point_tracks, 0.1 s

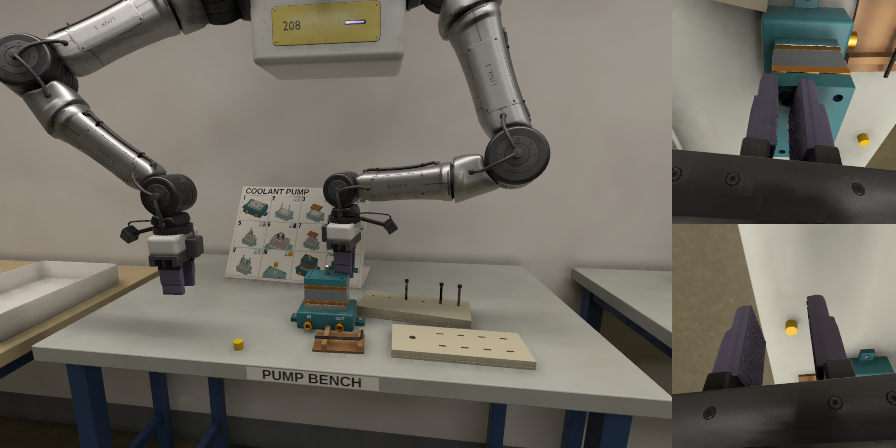R -302 115 679, 1 98 21, 4 -21 98, 34. L 19 95 786, 1 98 21, -29 20 -93, 13. Base. Camera 1240, -1 -98 -21
0: (171.8, 221.8, 0.654)
1: (171.3, 288.2, 0.653)
2: (184.7, 277.7, 0.705)
10: (343.3, 212.5, 0.761)
11: (341.6, 267.8, 0.770)
12: (345.6, 263.2, 0.801)
base: (0.000, 0.000, 0.000)

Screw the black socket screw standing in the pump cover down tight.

0: (171.8, 221.9, 0.654)
1: (171.3, 288.2, 0.653)
2: (184.7, 277.8, 0.705)
10: (343.0, 212.6, 0.760)
11: (342.1, 267.0, 0.775)
12: (344.6, 264.2, 0.794)
